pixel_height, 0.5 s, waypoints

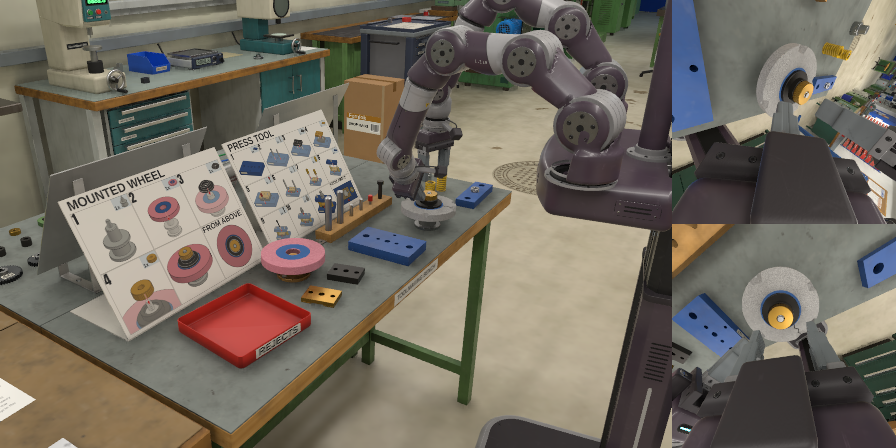R 257 558 1544, 0 100 0, 80 0 60, 62. L 213 593 1474, 36 71 60, 35 -70 62, 0. Base. Camera 711, 0 42 91, 100 0 0

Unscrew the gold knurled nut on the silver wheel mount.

R429175147500502501500 L419195114506499498501 B500500500
